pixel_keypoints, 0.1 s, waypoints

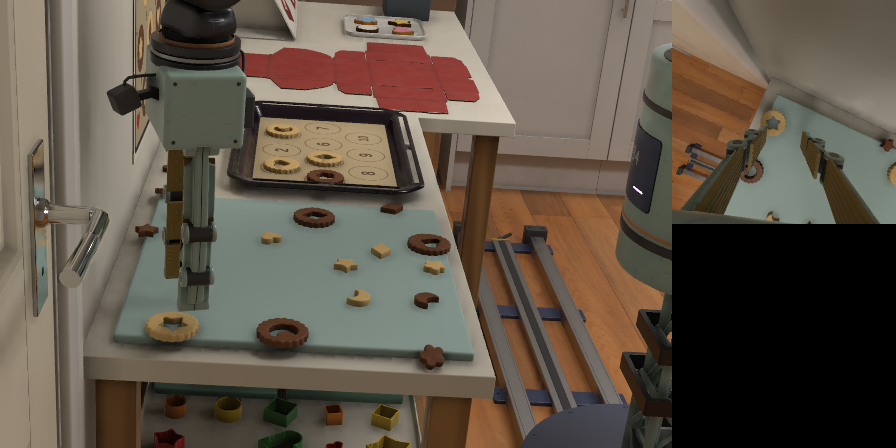R -162 53 1218, -9 91 40, -31 -40 86, 67. Camera 1399, 7 -92 -39

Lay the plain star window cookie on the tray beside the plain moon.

R344448483345631480333577483
